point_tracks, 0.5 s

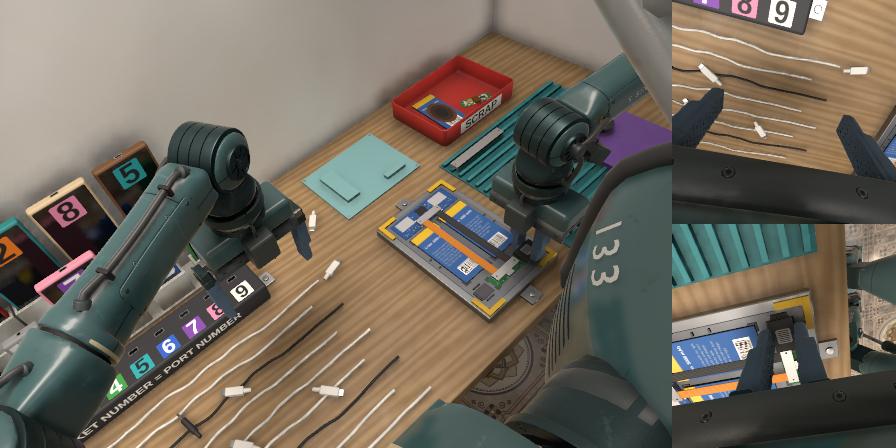R 271 30 736, 16 63 76, 63 52 -57, 21. L -87 67 657, 16 63 76, 76 -57 32, 110. Base. Camera 655, -16 -63 -76
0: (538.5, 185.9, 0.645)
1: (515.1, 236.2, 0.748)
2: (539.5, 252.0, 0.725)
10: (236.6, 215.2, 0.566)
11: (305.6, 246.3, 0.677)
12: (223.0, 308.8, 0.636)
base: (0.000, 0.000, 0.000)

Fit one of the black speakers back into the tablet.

0: (537.5, 188.7, 0.650)
1: (520.4, 242.2, 0.747)
2: (532.3, 250.0, 0.735)
10: (236.5, 215.3, 0.566)
11: (305.6, 246.4, 0.677)
12: (222.9, 308.9, 0.636)
